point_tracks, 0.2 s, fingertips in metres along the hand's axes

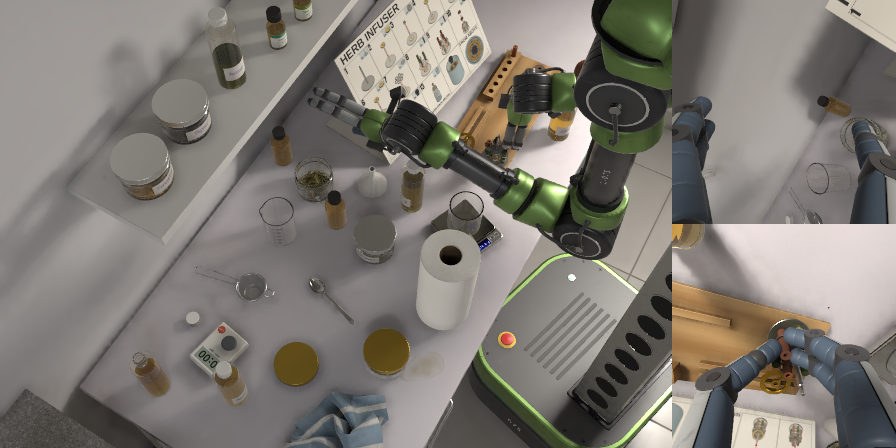R 387 -189 1823, -3 55 83, -16 82 -55, 4, tips 0 -11 145, 12 8 146, -12 12 147. L 6 -213 1595, -71 -32 63, 54 33 78, 126, tips 0 75 145, 12 -74 147, -12 -74 147. Base. Camera 1588, -5 -49 -87
0: (520.7, 101.7, 1.723)
1: (509.3, 134.0, 1.829)
2: (508.9, 142.2, 1.816)
3 thumb: (0.000, -0.011, 0.145)
4 index: (0.012, 0.008, 0.146)
5 middle: (-0.012, 0.012, 0.147)
10: (384.0, 128.9, 1.519)
11: (357.3, 129.4, 1.651)
12: (317.0, 97.1, 1.538)
13 thumb: (0.000, 0.075, 0.145)
14 index: (0.012, -0.074, 0.147)
15 middle: (-0.012, -0.074, 0.147)
base: (0.000, 0.000, 0.000)

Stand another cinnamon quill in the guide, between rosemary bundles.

0: (520.7, 101.7, 1.723)
1: (509.4, 133.1, 1.831)
2: (508.8, 143.1, 1.815)
3 thumb: (0.000, -0.014, 0.145)
4 index: (0.012, 0.012, 0.146)
5 middle: (-0.012, 0.015, 0.147)
10: (384.1, 129.0, 1.519)
11: (357.3, 129.4, 1.651)
12: (317.0, 97.1, 1.538)
